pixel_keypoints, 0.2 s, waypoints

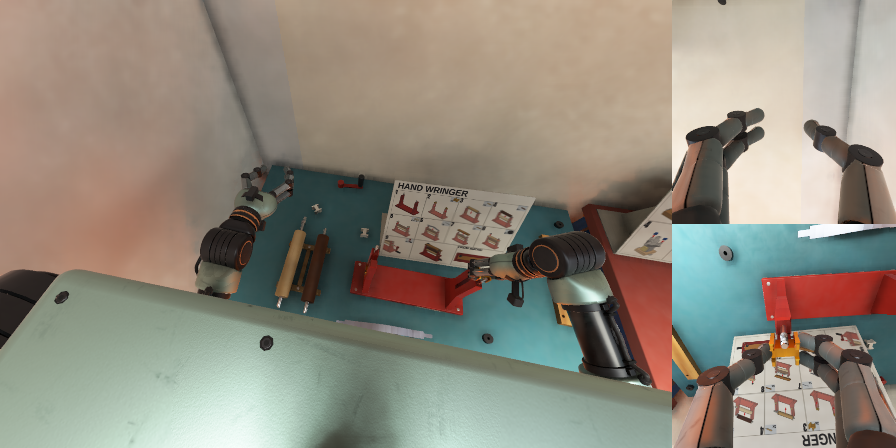R 384 130 625, 1 34 94, -98 -18 8, 25, tips 0 -20 145, 12 22 147, -12 22 146. L -153 -128 601, 21 -74 64, -97 -23 5, 43, tips 0 31 145, 12 -29 146, -12 -30 147. Base. Camera 860, 0 -49 -87

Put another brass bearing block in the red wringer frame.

R674564520649577517639574516t500516494i500487496m500486495 L418472500425418500451426500t500499500i500500500m500500500 B500500500
